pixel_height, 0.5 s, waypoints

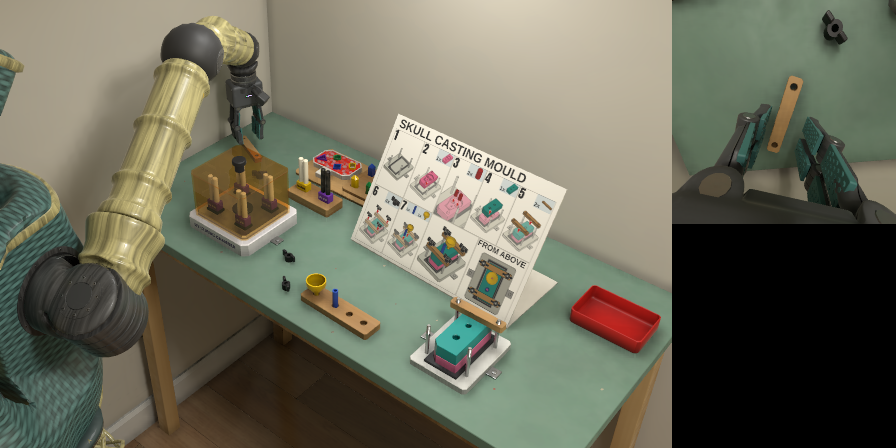R -227 1173 1936, 0 100 0, -89 0 -45, 42. Base. Camera 1230, 0 60 80, 100 0 0

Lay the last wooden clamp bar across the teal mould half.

R249143022500501500500 B500500500
